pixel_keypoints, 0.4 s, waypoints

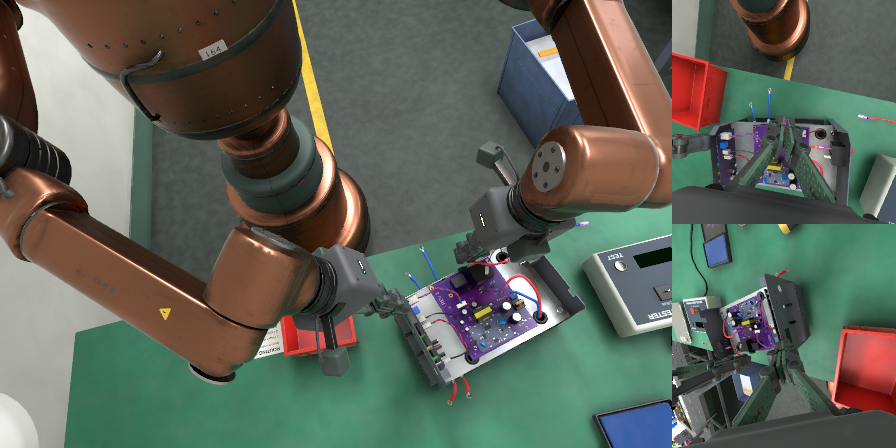R 87 118 571, 61 27 75, -71 60 36, 0. L 204 45 610, -10 36 93, 98 -11 14, 3. Camera 713, -17 -43 -89

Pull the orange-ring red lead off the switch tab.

R520604537572615529559628531 L684496507641544498630541500
